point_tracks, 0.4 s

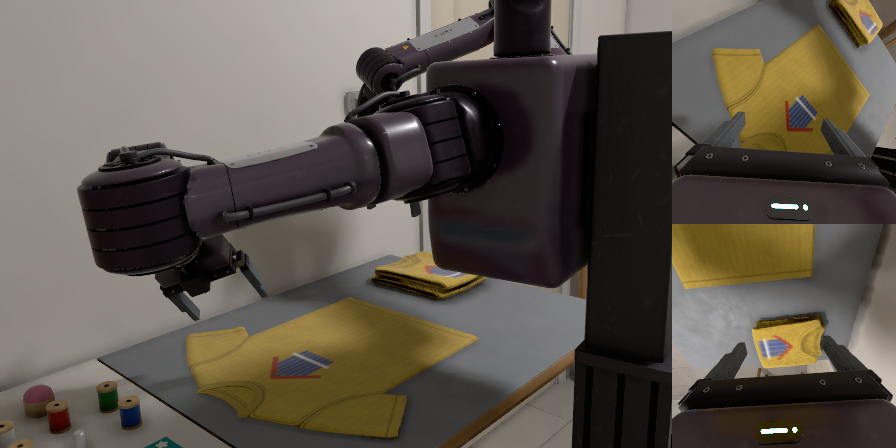R 116 -36 1336, 17 92 36, -70 -14 70, 110. L -173 121 1033, 37 63 68, 92 -33 -19, 110. Base. Camera 494, -5 -97 -24
0: (383.3, 149.2, 1.293)
1: (416.4, 209.3, 1.291)
2: (368.2, 201.5, 1.381)
10: (186.6, 253.9, 0.952)
11: (263.1, 286.3, 1.021)
12: (190.1, 311.7, 1.046)
base: (0.000, 0.000, 0.000)

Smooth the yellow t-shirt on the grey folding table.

0: (383.5, 149.1, 1.293)
1: (416.5, 209.2, 1.291)
2: (368.3, 201.4, 1.381)
10: (208.2, 254.6, 1.001)
11: (276.4, 305.8, 1.037)
12: (210.0, 311.7, 1.092)
